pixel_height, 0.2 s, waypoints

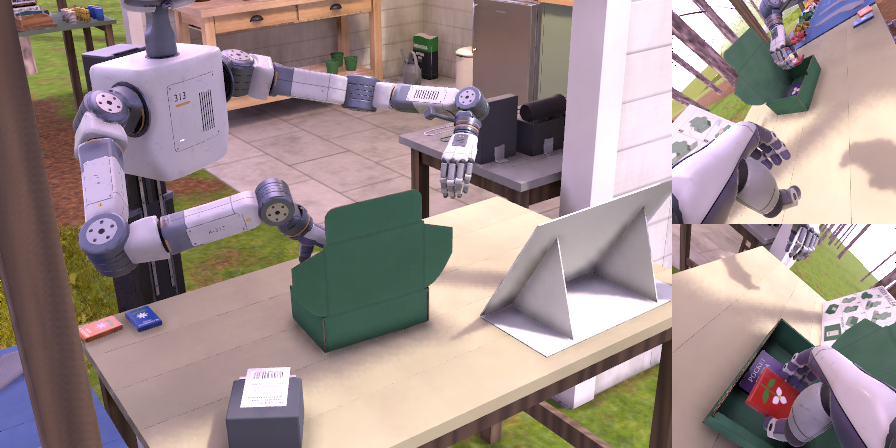R -61 765 1485, 0 100 1, 88 0 48, 50, tips 16 13 124, 21 78 125, 4 78 126, -12 77 121, -28 74 109. L 244 726 1834, -6 99 -12, 39 13 91, 36, tips 15 -22 124, 21 -72 125, 4 -73 125, -13 -73 122, -27 -75 109. Base. Camera 880, -2 40 92, 100 5 0

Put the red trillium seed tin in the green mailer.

R347274108500504499485t501521497i500488498m500493499r500498500l500500500 L450189154500500500499t499500500i500501500r500500500l500500500
